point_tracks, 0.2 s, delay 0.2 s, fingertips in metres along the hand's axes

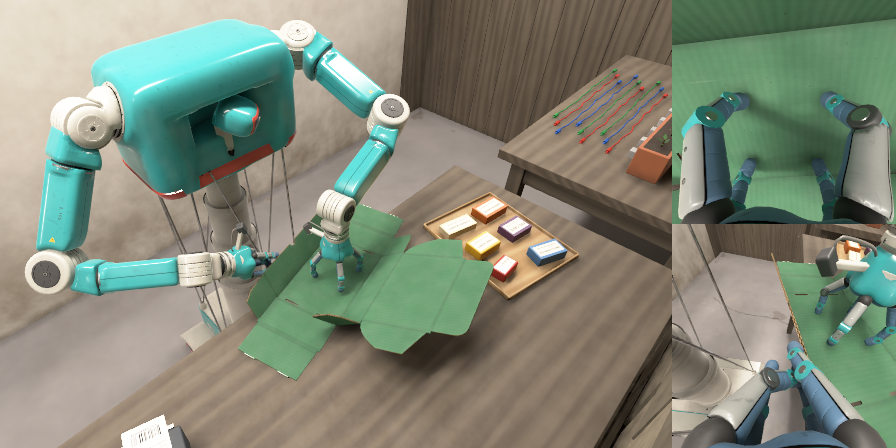R -168 86 1142, 63 -5 77, 37 90 -24, 0, tips 0 19 110, 14 0 130, 0 22 130, -18 0 130. L 2 122 1173, 1 74 67, -17 -66 73, 98, tips 0 56 123, 54 0 123, 0 -56 123, -57 0 123. Base. Camera 1676, -2 -74 -67
0: (229.5, 263.0, 1.050)
1: (267.0, 253.6, 1.145)
2: (269.6, 260.9, 1.140)
3 thumb: (0.000, 0.019, 0.110)
4 index: (0.014, 0.000, 0.130)
5 middle: (0.000, 0.022, 0.130)
6 ring: (-0.018, 0.000, 0.130)
10: (335.5, 236.7, 1.092)
11: (331.9, 253.9, 1.216)
12: (339.9, 287.8, 1.129)
13 thumb: (0.000, 0.056, 0.123)
14 index: (0.054, 0.000, 0.123)
15 middle: (0.000, -0.056, 0.123)
16 ring: (-0.057, 0.000, 0.123)
base: (0.000, 0.000, 0.000)

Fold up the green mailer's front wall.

0: (235.1, 267.6, 1.040)
1: (271.2, 258.6, 1.138)
2: (273.7, 266.0, 1.134)
3 thumb: (0.000, 0.020, 0.110)
4 index: (0.018, 0.000, 0.131)
5 middle: (0.000, 0.014, 0.128)
6 ring: (-0.018, 0.000, 0.131)
10: (334.6, 237.2, 1.095)
11: (331.6, 254.2, 1.219)
12: (339.4, 288.1, 1.133)
14 index: (0.057, 0.000, 0.124)
